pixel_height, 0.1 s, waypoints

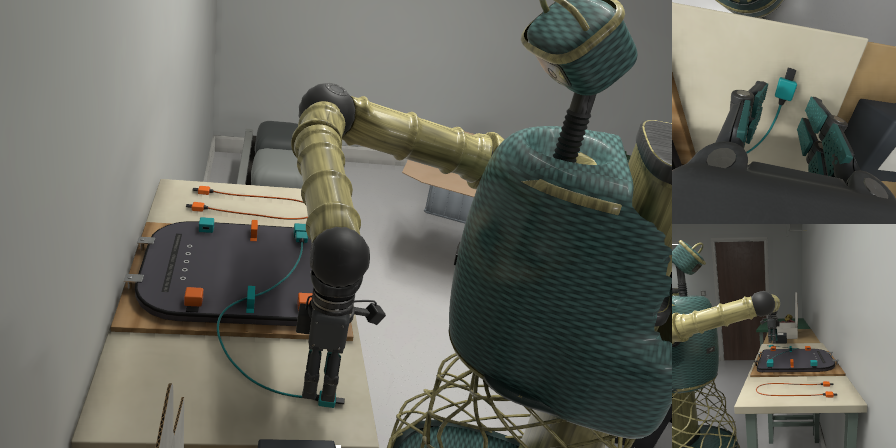R 64 726 793, -1 100 0, -6 0 -100, 50. Camera 781, 6 49 87, 99 -12 0

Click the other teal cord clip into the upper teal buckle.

R320376055499501500500
